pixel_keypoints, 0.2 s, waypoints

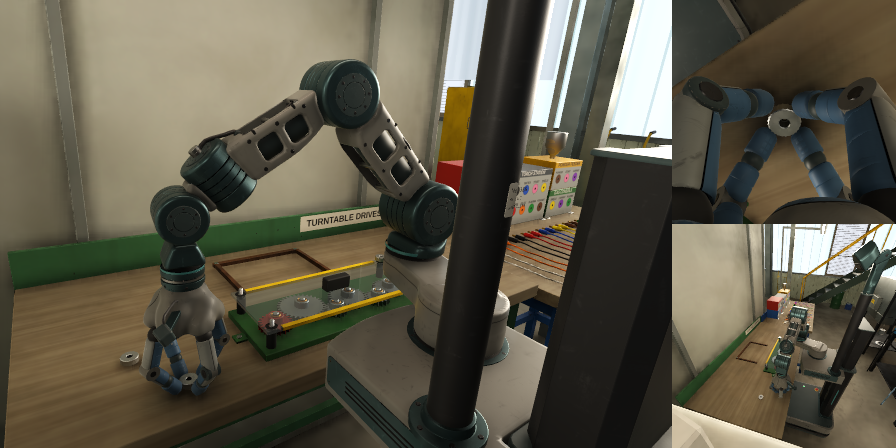R -227 236 635, -6 95 30, -77 -23 60, 29, tips 0 -25 156, 23 0 156, 0 23 156, -23 0 156. Base. Camera 443, 6 -95 -30

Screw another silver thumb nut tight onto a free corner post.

R349623501363738498344715503t500498501i504500501m500504501r496500501 B500500500
